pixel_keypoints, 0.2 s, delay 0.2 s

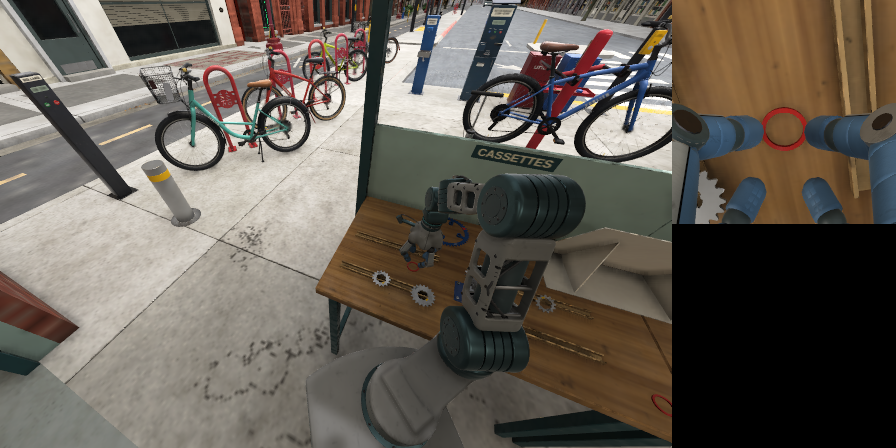R 292 117 807, 0 71 70, 98 -12 12, 46, tips 0 -33 158, 33 0 157, 0 33 157, -32 0 157. Base. Head -12 45. Camera 719, 0 -71 -71

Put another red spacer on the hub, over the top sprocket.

R588516510569552508589547510t500500500i500500500m500500500r500500500 B500500500
